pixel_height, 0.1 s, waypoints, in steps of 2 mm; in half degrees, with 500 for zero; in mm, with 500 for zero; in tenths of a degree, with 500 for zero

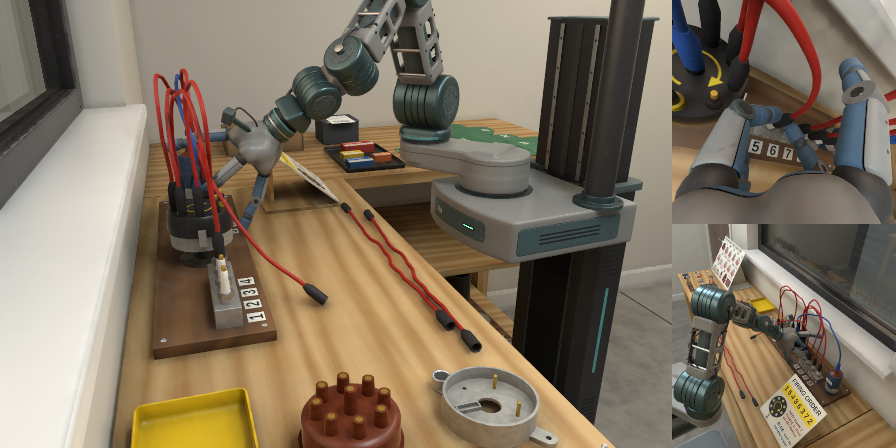R -238 311 1013, -77 63 2, 6 4 100, 12, tips 0 -17 156, 97 0 156, 0 14 155, -95 0 158. Base. Camera 1283, -1 36 93, 100 2 0

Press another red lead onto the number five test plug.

R209184488504502495499t500501500i500500500m500500499r501500500 B500500501
